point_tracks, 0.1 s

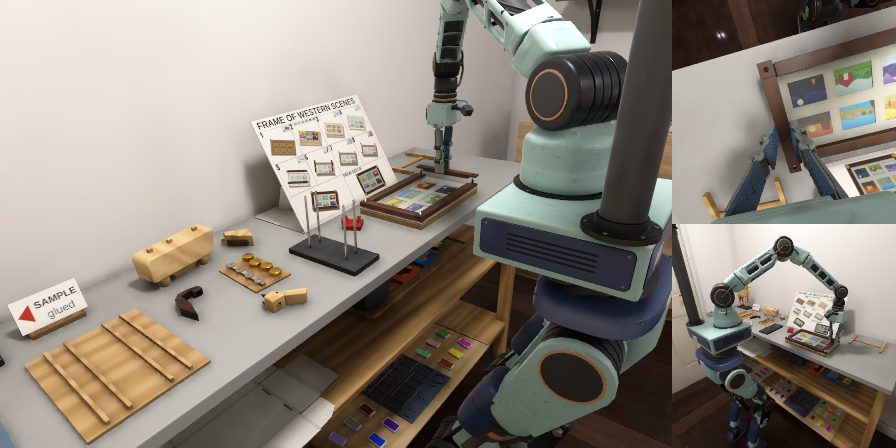R 313 -175 1318, 6 91 41, -66 35 -67, 21. Base. Camera 477, -6 -91 -41
0: (443.1, 122.6, 1.269)
1: (445.0, 161.8, 1.332)
2: (438.1, 165.4, 1.304)
base: (0.000, 0.000, 0.000)

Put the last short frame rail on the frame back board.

0: (442.6, 125.8, 1.272)
1: (442.8, 165.6, 1.328)
2: (439.4, 167.4, 1.315)
